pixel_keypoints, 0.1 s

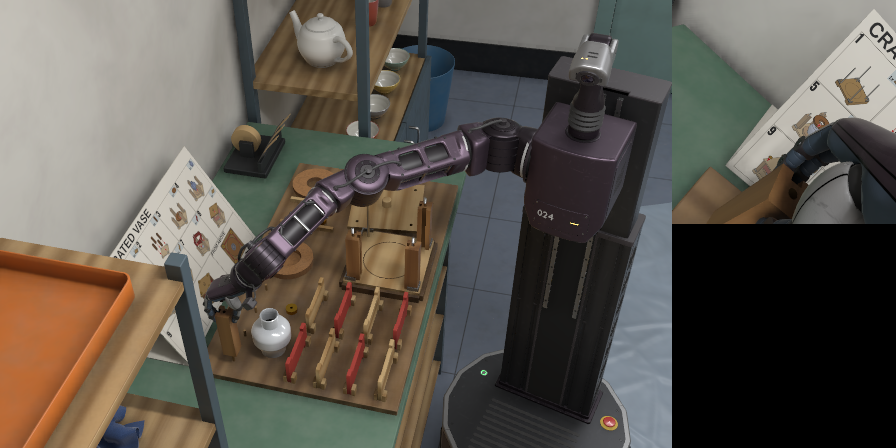R -226 191 1767, 4 74 67, -96 -16 23, 25, tips 13 22 104, 20 59 105, 5 59 105, -8 36 47, -18 35 43. Base. Camera 1468, -4 -74 -67

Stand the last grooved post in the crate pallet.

R382574499396637500383633498t502521493i499488497m500489496r500501500l501499501 B500500500
